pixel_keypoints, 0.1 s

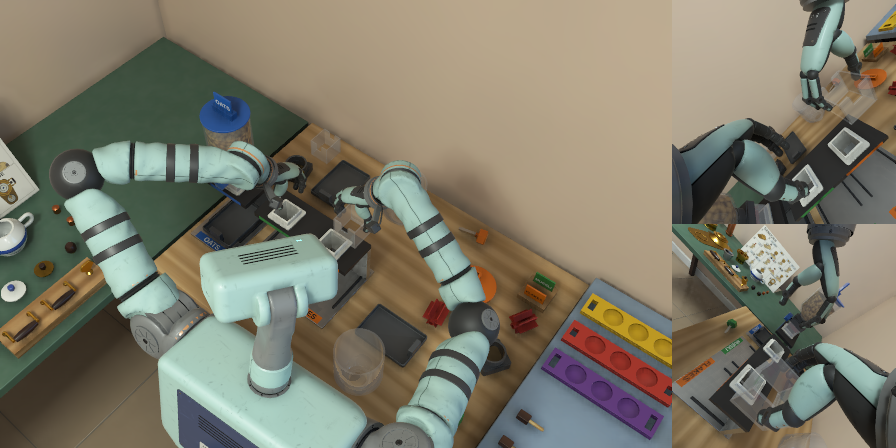R 36 -9 1499, 0 59 80, -77 -51 38, 54, tips 12 6 104, 18 72 105, 3 73 105. L -96 -57 1499, 2 59 81, -63 63 -45, 47, tips 12 -10 105, 18 -69 106, 3 -69 105. Base. Camera 1478, -1 -60 -80

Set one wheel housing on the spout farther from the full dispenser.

R517437500527503502505481498t501512499i500491500m500497500 L449400500441473499464442501t500500500i500500500m500500500 B502540500
